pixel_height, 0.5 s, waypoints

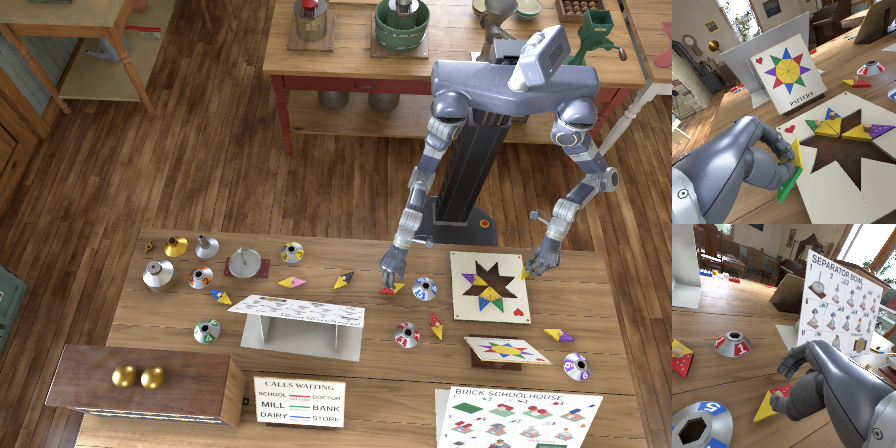R 200 1590 657, 10 93 -36, -68 -20 -71, 32, tips 15 23 124, 24 70 125, 6 71 125, -10 40 66, -21 40 59. L 678 1562 697, -30 95 -12, 12 17 98, 5, tips 15 -35 124, 24 -51 125, 6 -59 125, -10 -43 56, -22 -42 51. Base. Camera 1664, -1 87 49, 100 1 0

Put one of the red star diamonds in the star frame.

R392281064499499501500t500500500i500500500m500500500r500500500l499500500 L515265102501457498495t500494498i499502500m499507497r500501500l500500500 B500500500
